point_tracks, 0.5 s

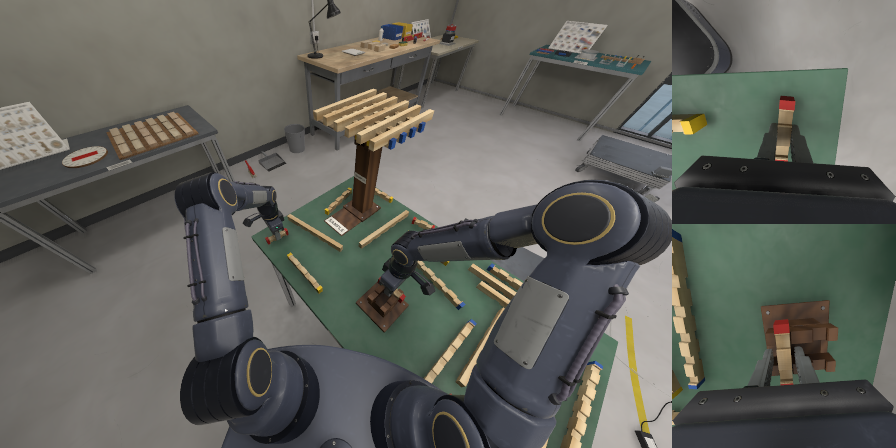R 178 204 715, 0 65 76, -74 51 -44, 30. L -251 47 947, 0 65 76, -57 -62 53, 17. Base. Camera 772, 0 -65 -76
0: (399.1, 268.4, 0.624)
1: (395.7, 282.1, 0.726)
2: (385.8, 292.1, 0.704)
10: (269.4, 214.8, 0.856)
11: (273.8, 231.3, 0.957)
12: (277.6, 237.0, 0.937)
base: (0.000, 0.000, 0.000)

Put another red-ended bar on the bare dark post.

0: (405.4, 252.9, 0.617)
1: (403.4, 265.7, 0.724)
2: (392.5, 278.0, 0.701)
10: (272.0, 209.5, 0.806)
11: (277.6, 228.6, 0.903)
12: (279.3, 232.1, 0.891)
